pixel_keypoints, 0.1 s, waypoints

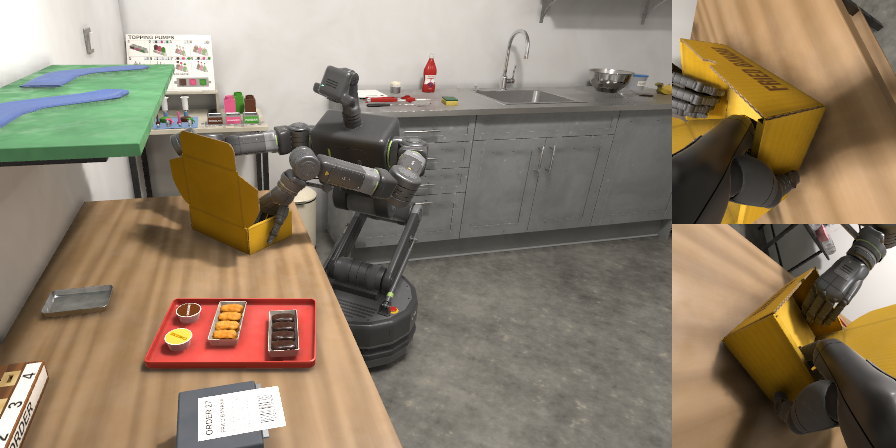R -370 -30 1407, -14 99 10, 86 17 -48, 20, tips 17 46 119, 21 82 126, 4 79 125, -12 77 121, -28 89 109. L -179 39 1277, -22 95 -22, 65 -2 -76, 4, tips 19 -41 123, 21 -62 124, 4 -58 125, -12 -55 121, -27 -58 109. Base. Camera 595, 2 -91 -42

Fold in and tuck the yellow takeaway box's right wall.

R376421501369481497374483504t502518491i499481497m500490498r500495500l500500500 L442460502433523504430523500t501476488i501505499m500502499r499499499l500500500 B500500500
